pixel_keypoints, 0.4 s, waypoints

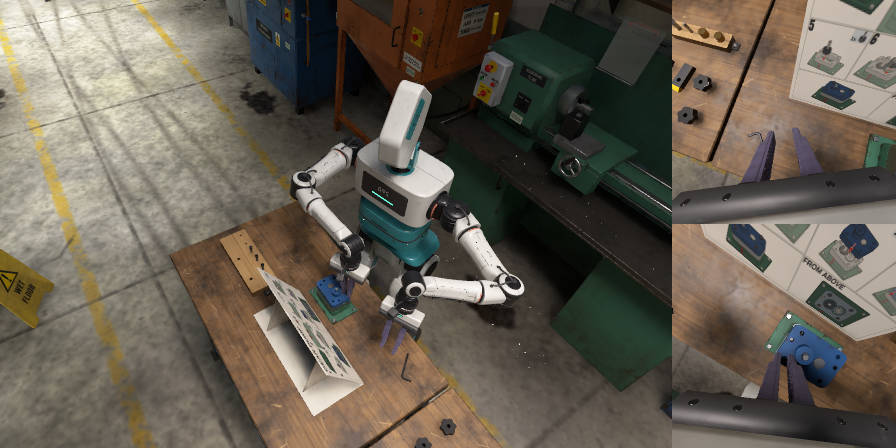R 38 241 1574, -5 67 74, -85 -42 33, 12. L 169 391 1418, -21 84 50, -86 -41 32, 32. Base. Camera 2310, 4 -66 -75

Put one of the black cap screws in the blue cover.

R512570500511607494509590507 L562639500544674500559686500 B500500500
